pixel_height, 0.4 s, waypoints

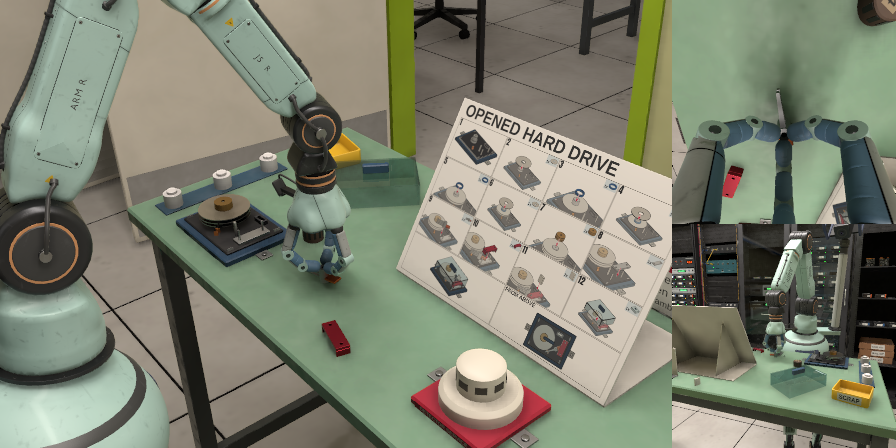R -65 718 1061, 0 100 0, 97 0 23, 9, tips 0 -13 133, 11 6 133, -11 6 133. Base. Camera 748, -3 51 86, 100 6 0

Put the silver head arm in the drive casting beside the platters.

R322261043500500500491t500506496i491496494m508495494
